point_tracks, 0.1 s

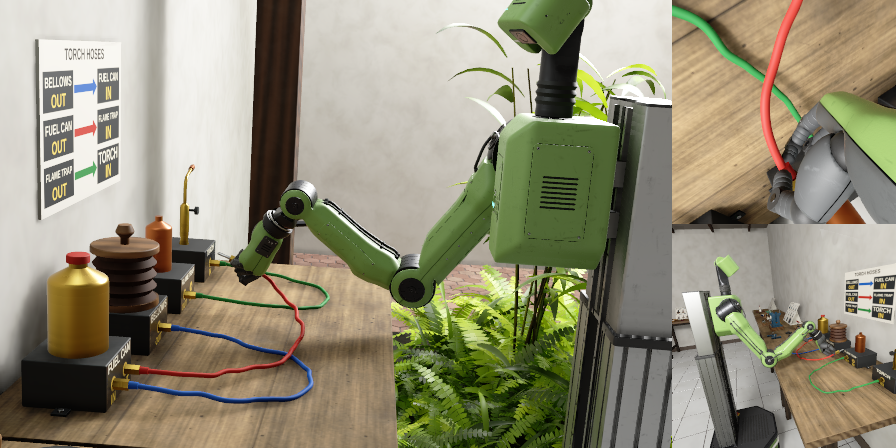R -204 88 1781, -58 20 79, -27 86 -42, 1, tips 18 35 106, 19 56 108, 7 45 63, -10 43 55. Base. Camera 558, 6 -98 -21
0: (268.7, 254.4, 1.686)
1: (241.5, 259.9, 1.785)
2: (238.4, 268.3, 1.777)
3: (0.018, 0.035, 0.106)
4: (0.019, 0.056, 0.108)
5: (0.007, 0.045, 0.063)
6: (-0.010, 0.043, 0.055)
base: (0.000, 0.000, 0.000)

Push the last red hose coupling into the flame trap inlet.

0: (269.0, 254.3, 1.686)
1: (241.7, 259.8, 1.785)
2: (238.7, 268.0, 1.776)
3: (0.019, 0.049, 0.098)
4: (0.021, 0.044, 0.100)
5: (0.007, 0.044, 0.063)
base: (0.010, 0.000, -0.024)
